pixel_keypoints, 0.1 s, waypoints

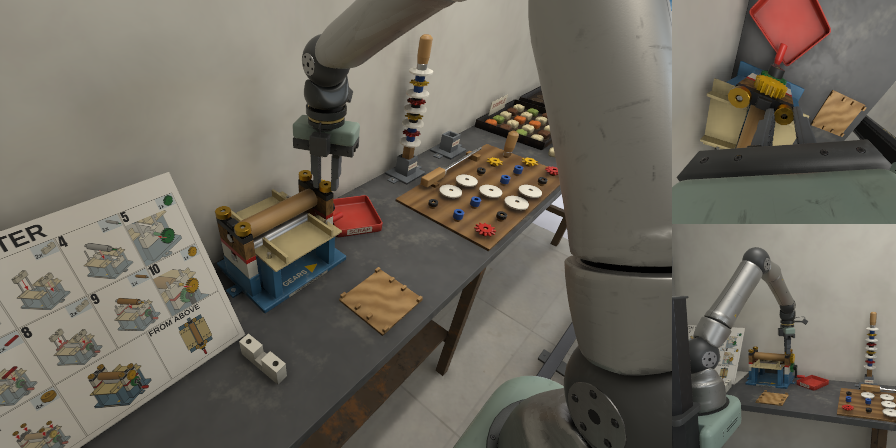R -19 -82 735, -2 79 62, 95 20 -22, 25. Base. Camera 569, 2 -78 -62

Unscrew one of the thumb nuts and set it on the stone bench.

R489349499484438489494435511 B500500500
